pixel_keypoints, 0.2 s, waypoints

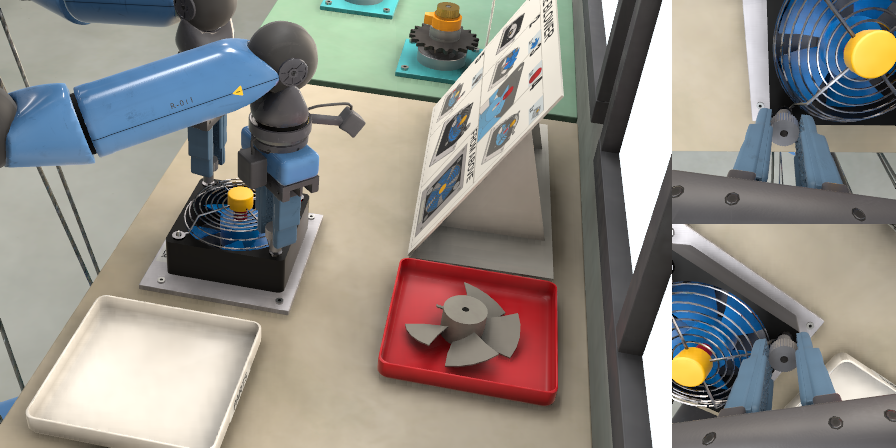R -70 5 1107, -6 81 58, 56 51 -65, 25. L -168 -84 1218, -6 81 58, -36 52 -77, 24. Base. Camera 746, 6 -81 -58

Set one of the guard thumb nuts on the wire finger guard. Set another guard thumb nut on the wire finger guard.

R443377499428488503453527494 L371282500362420496382391503 B500500500
